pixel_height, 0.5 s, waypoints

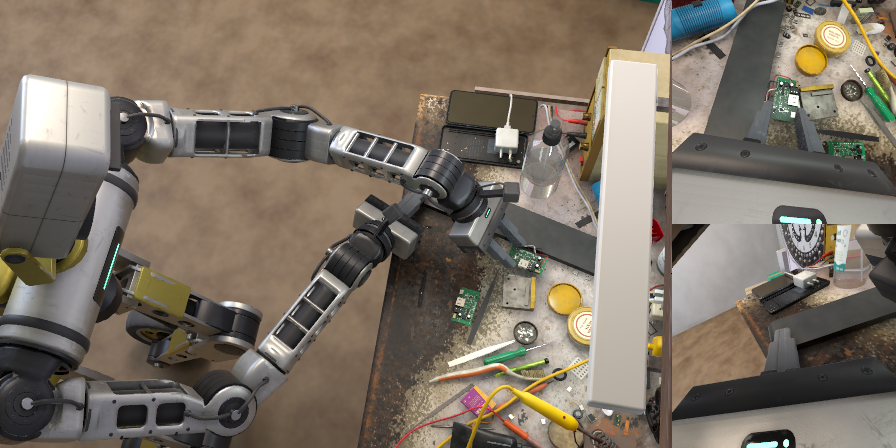R 50 1314 704, 58 30 76, 80 0 -60, 0. L 199 1309 590, 59 74 -31, -46 0 -89, 32. Camera 1342, -7 89 44, 100 7 0

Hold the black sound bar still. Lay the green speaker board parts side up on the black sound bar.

R418196024499500501500 L507224040500500500497
